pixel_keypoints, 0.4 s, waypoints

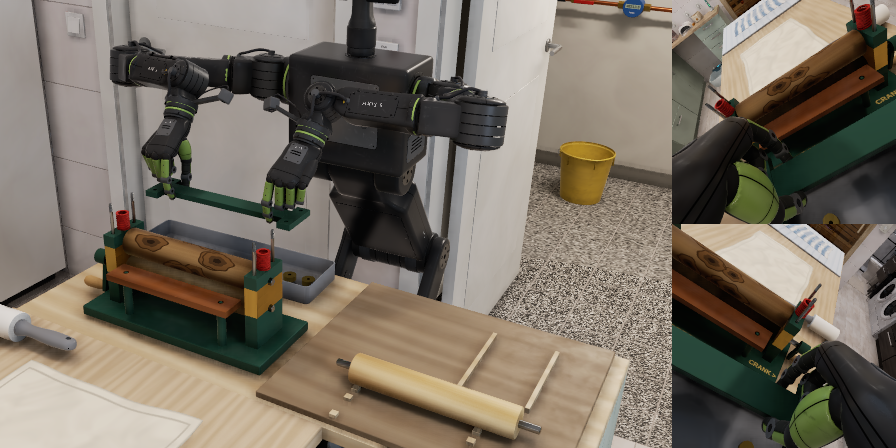R -315 -70 1596, 8 93 37, -46 36 -81, 17, tips 18 24 124, 20 68 126, 7 45 63, -10 43 56, -22 42 51. L -106 -21 1505, -13 88 46, 43 -37 82, 18, tips 19 -25 124, 22 -69 126, 6 -45 63, -10 -43 56, -22 -42 51. Base. Camera 1648, 3 -90 -42

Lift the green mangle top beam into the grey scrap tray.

R340400534353480529345487537t502531489i500468487m500500500r500500500l500500500 L453436537450516532444522541t504469489i498531488m500501501r500501500l500500500 B500500500
